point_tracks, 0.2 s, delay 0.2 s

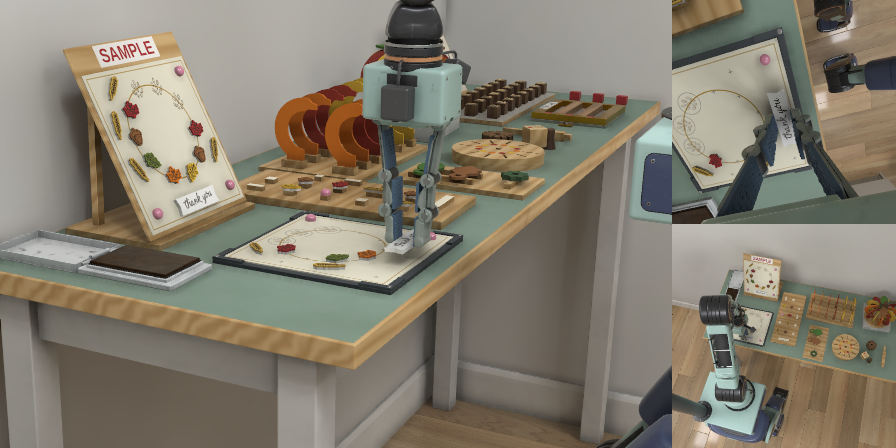R 82 1 1260, -1 96 28, 90 14 -42, 21. Base. Camera 401, 2 -96 -28
0: (410.4, 119.5, 1.226)
1: (390.5, 221.4, 1.269)
2: (424.0, 226.4, 1.251)
base: (0.000, 0.000, 0.000)

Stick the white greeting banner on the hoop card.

0: (410.4, 127.4, 1.229)
1: (392.7, 229.1, 1.270)
2: (421.7, 233.5, 1.255)
